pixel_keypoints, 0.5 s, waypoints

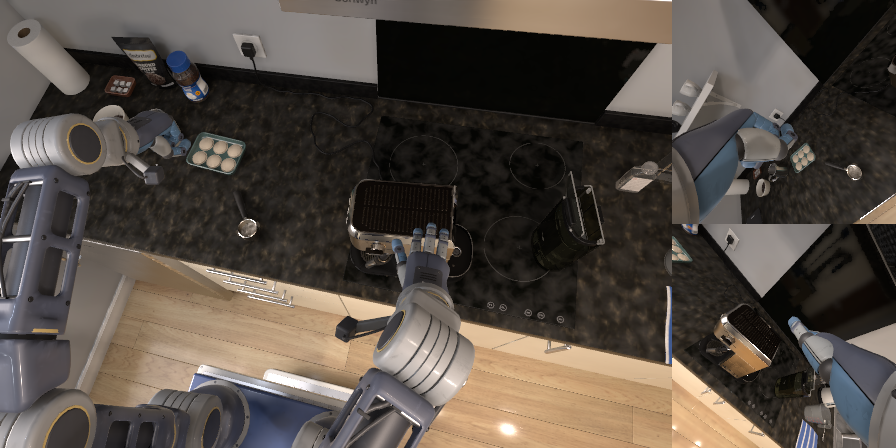R 115 91 607, 11 36 93, 23 -92 33, 23, tips 48 87 63, 22 117 86, 4 129 86, -15 122 82. L -266 -119 698, 12 36 93, -24 92 -32, 0, tips 29 -55 86, 18 -35 53, 4 -34 54, -8 -32 49. Camera 1095, -12 -36 -93

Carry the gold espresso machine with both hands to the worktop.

R606544544580596539588553540t499500500i501504495m500500500r500500500 L326362563365420555369405552t500500500i500501500m500500500r500500500
